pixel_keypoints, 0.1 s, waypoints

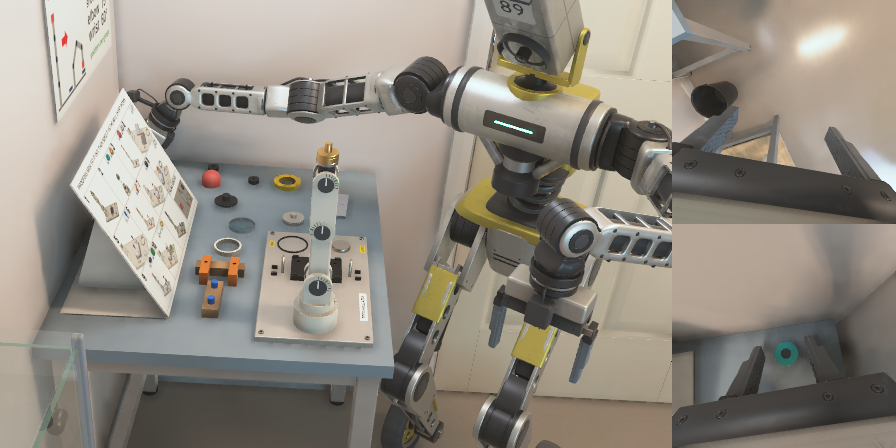R -477 -148 1949, -62 69 37, -7 -52 85, 51. L 279 183 1166, -8 86 51, 83 34 -44, 110. Base. Camera 936, 8 -86 -51

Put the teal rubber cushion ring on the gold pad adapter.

R325354503296420503300399503 L714589500 B500500500
